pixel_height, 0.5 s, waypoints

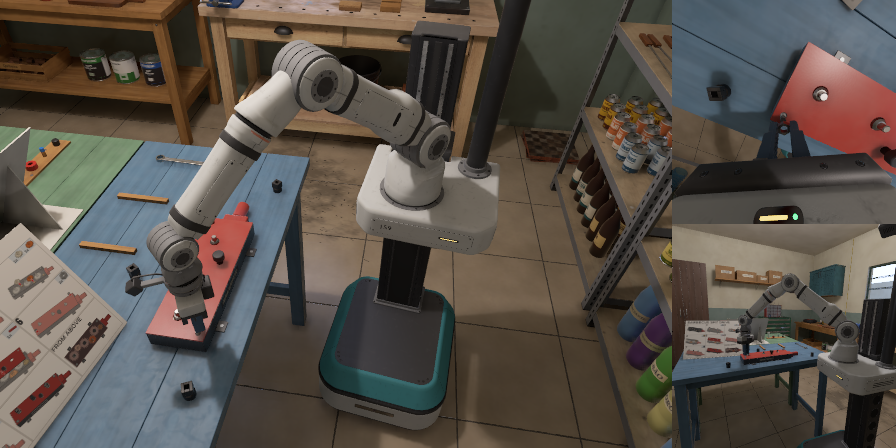R -274 819 578, 1 100 1, -38 0 93, 16. Base. Camera 898, 1 68 73, 100 -1 0

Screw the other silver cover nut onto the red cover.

R193324072500500500491 B501500500
